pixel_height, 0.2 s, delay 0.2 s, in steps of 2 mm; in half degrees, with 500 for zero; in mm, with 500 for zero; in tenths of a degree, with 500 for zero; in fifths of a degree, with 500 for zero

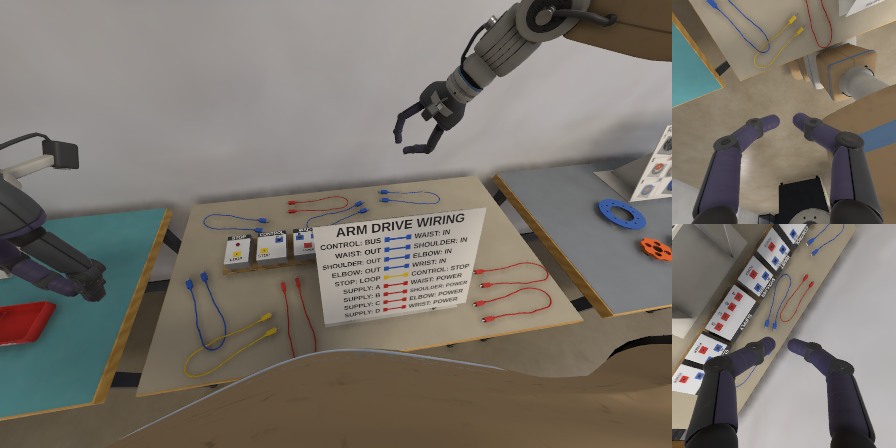R 160 321 469, -42 88 21, -61 -45 65, 13, tips 0 -18 144, 0 12 144. L -288 244 87, 0 97 -22, 99 -4 -16, 14, tips 0 18 144, 0 -12 144. Base. Head -8 54. Camera 1550, 0 81 58, 100 0 0

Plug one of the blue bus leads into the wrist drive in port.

R402142616500500500516t500495502i500511503 L075288653500500500515t500505502i500490503 B500500500 E500500
